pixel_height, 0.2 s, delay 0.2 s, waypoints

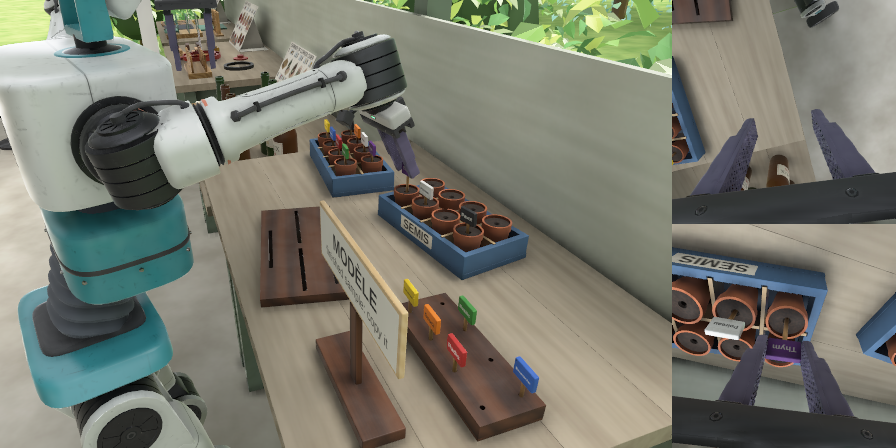R 145 435 1032, 38 90 20, -47 0 88, 39. L -327 240 1201, 0 100 0, -98 0 -22, 65. Base. Camera 563, -1 49 87, 100 2 0

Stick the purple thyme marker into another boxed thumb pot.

R405172114501501498461 L194063323 B500500500
